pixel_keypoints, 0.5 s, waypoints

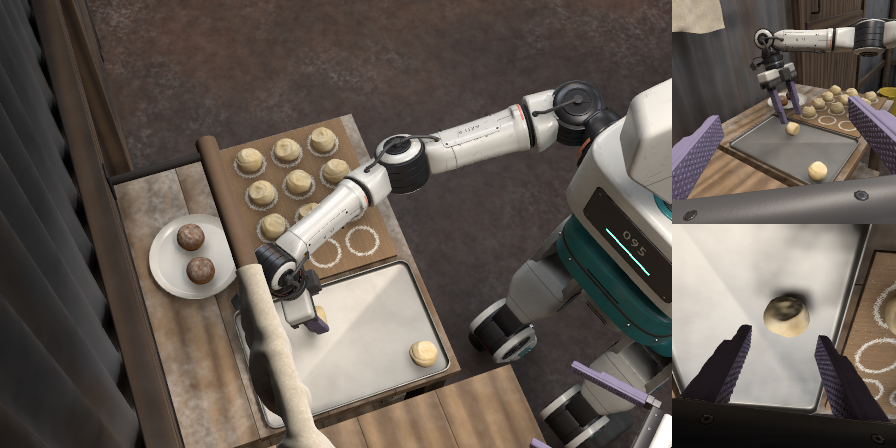R -37 162 1664, 26 36 90, -26 -87 42, 65. L 341 280 1355, -84 -43 33, 53 -78 34, 128. Base. Camera 1639, 3 -45 -89

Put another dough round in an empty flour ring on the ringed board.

R462611524485669522474608522 L794830500 B500500500
